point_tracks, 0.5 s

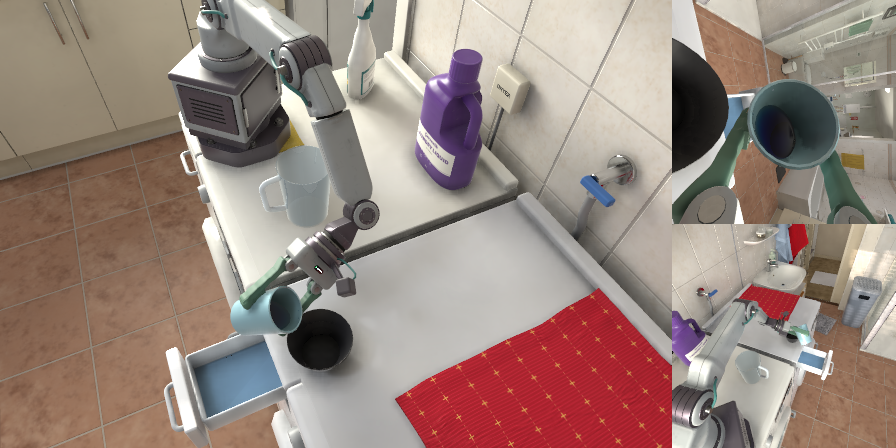R -109 139 759, -69 72 -8, -59 -62 -52, 66. Camera 1687, 0 -63 -78
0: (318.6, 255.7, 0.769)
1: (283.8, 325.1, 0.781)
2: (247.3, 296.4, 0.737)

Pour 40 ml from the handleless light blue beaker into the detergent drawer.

0: (332.9, 255.4, 0.770)
1: (293.1, 321.5, 0.780)
2: (263.6, 295.7, 0.738)
